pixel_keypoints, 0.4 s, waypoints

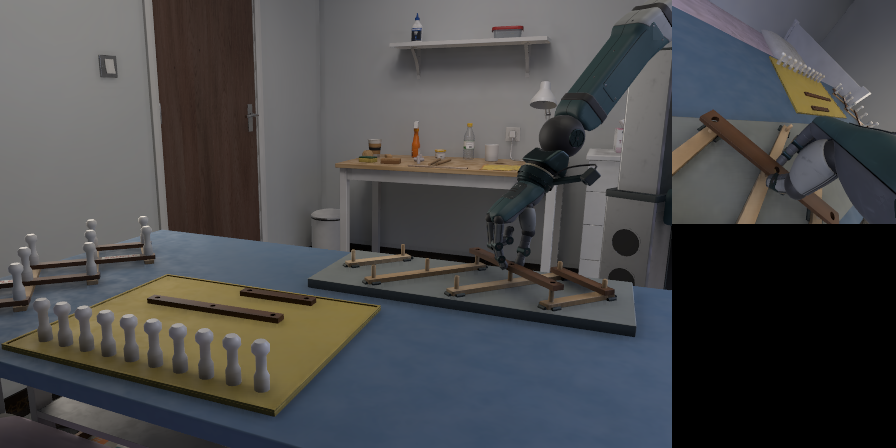R 303 64 1000, 5 98 18, -95 10 -28, 8, tips 16 29 125, 16 60 126, 7 44 66. Base. Camera 1127, -1 -98 -22

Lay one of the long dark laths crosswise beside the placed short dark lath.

R671454501676555500666557502t501507498i501494498m500500500
